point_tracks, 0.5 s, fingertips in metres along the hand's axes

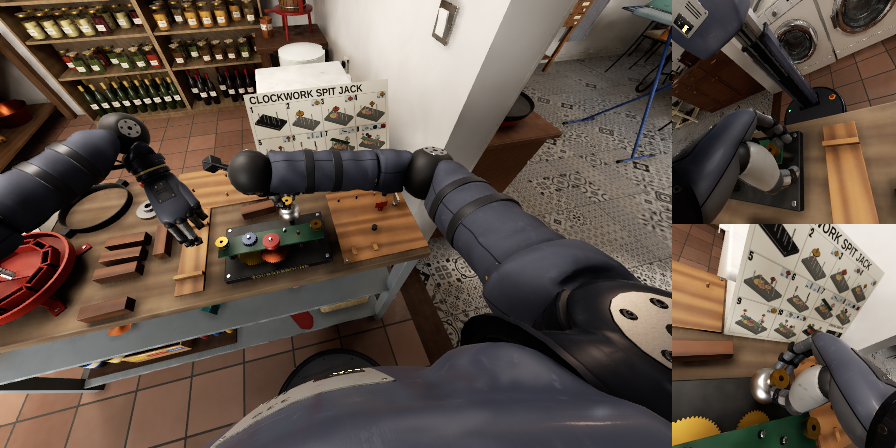R -127 -61 604, -3 56 83, 30 -79 54, 21, tips 15 28 124, 24 64 125, 6 64 125, -10 43 56, -22 42 51. L -336 21 536, 1 58 82, -61 -64 46, 34, tips 15 -22 124, 23 -71 126, 6 -71 125, -10 -40 66, -22 -40 59. Base. Camera 1402, 0 -58 -82
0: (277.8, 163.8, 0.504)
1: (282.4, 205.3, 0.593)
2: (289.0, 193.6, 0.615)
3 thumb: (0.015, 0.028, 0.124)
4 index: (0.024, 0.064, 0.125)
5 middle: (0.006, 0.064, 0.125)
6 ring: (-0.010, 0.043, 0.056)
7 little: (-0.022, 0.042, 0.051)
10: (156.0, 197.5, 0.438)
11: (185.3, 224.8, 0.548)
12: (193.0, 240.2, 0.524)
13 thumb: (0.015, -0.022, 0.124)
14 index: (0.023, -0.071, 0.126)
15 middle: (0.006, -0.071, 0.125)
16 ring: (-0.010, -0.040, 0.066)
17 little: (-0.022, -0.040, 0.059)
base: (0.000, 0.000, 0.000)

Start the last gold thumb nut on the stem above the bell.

0: (276.1, 164.8, 0.504)
1: (279.5, 205.2, 0.595)
2: (291.5, 194.6, 0.614)
3 thumb: (0.015, 0.026, 0.124)
4 index: (0.024, 0.067, 0.126)
5 middle: (0.007, 0.066, 0.125)
7 little: (-0.022, 0.042, 0.050)
10: (155.9, 197.2, 0.438)
11: (185.3, 224.5, 0.549)
12: (192.9, 240.0, 0.524)
14 index: (0.023, -0.072, 0.126)
17 little: (-0.021, -0.040, 0.059)
base: (0.000, 0.000, 0.001)
